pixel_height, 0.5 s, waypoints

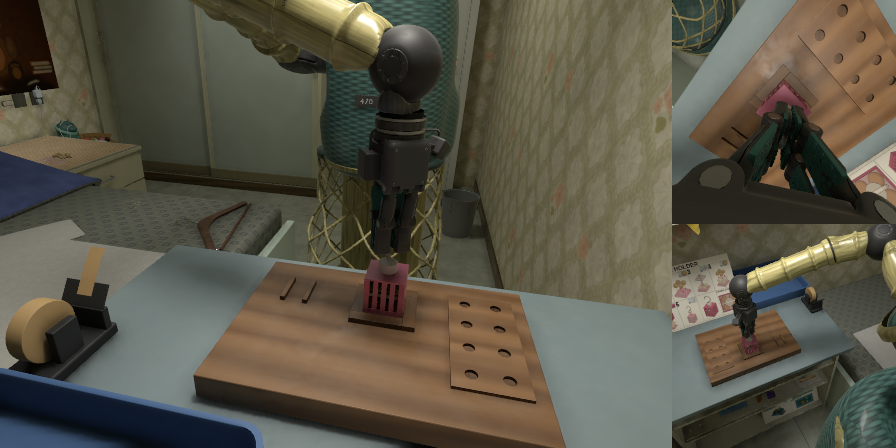R 83 261 527, 0 100 0, 25 0 -97, 4. Camera 417, 1 41 91, 100 -2 0

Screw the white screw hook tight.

R390238156501617499496
